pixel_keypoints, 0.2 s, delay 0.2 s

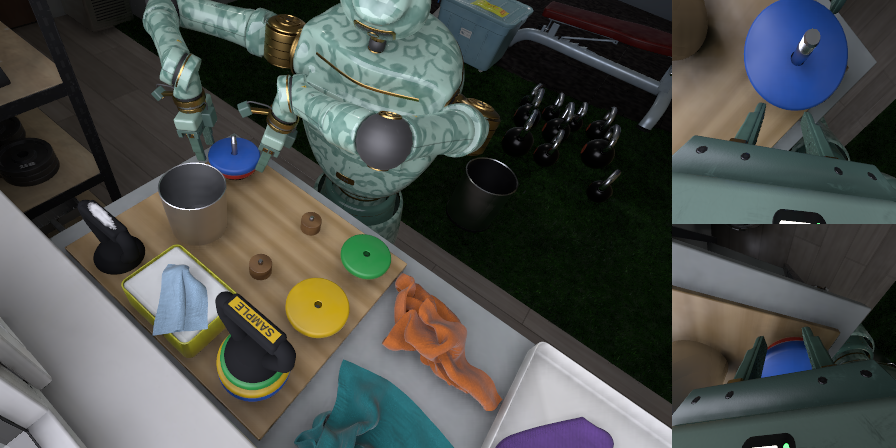R -322 -188 1011, 0 64 77, 14 -76 63, 50. L -178 -161 1013, -43 53 73, 13 -76 64, 50. Base. Camera 782, 15 -62 -77

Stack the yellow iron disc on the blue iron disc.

R352275418361361424372334427 L449306418435352427427380424 B500500500
